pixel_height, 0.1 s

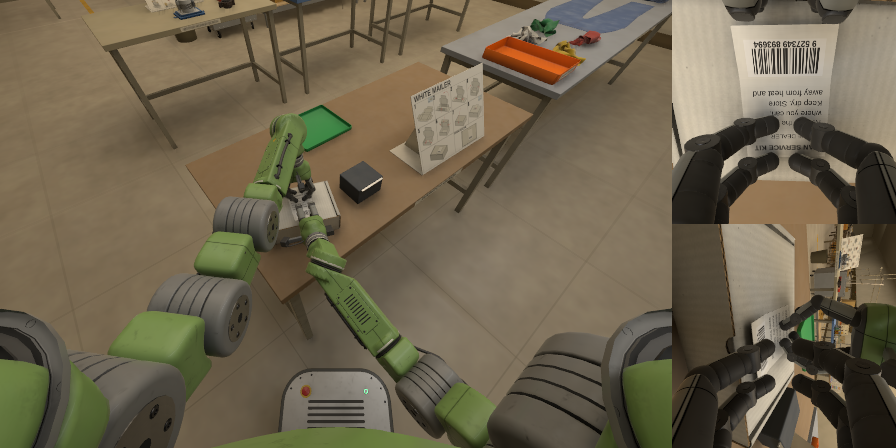R -92 627 477, -28 38 88, -11 -93 36, 14, tips 18 -15 147, 18 15 147, -18 15 147, -18 -16 147. L -124 657 576, 0 100 1, -95 0 -30, 11, tips 18 15 143, 18 -12 143, -18 -12 143, -18 12 143. Base. Head 0 55. Camera 745, 0 82 57, 100 0 0

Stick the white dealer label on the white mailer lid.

R306214119500500500501t500500500i500500500m500500500r500501500 L299197079499500499511t500504502i500494502m500492503r500506503 B500500500 E500500
